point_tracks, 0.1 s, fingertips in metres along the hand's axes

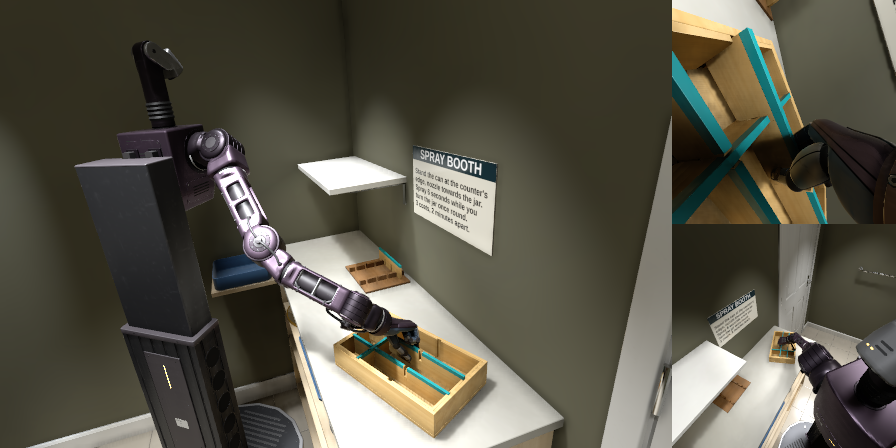R 179 316 881, 42 91 3, 71 -35 61, 1, tips 13 32 104, 20 46 105, 5 46 105, -8 36 47, -19 35 43. Base. Camera 1510, -9 -94 -34
0: (388.3, 308.8, 0.878)
1: (406.4, 356.0, 0.875)
2: (411.5, 351.1, 0.888)
3 thumb: (0.013, 0.032, 0.104)
4 index: (0.020, 0.046, 0.105)
5 middle: (0.005, 0.046, 0.105)
6 ring: (-0.008, 0.036, 0.047)
7 little: (-0.019, 0.035, 0.043)
base: (0.000, 0.000, 0.000)

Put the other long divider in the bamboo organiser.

0: (388.3, 312.4, 0.882)
1: (406.5, 359.3, 0.879)
2: (411.3, 354.6, 0.891)
3 thumb: (0.014, 0.047, 0.099)
4 index: (0.018, 0.038, 0.102)
5 middle: (0.004, 0.040, 0.102)
7 little: (-0.018, 0.036, 0.043)
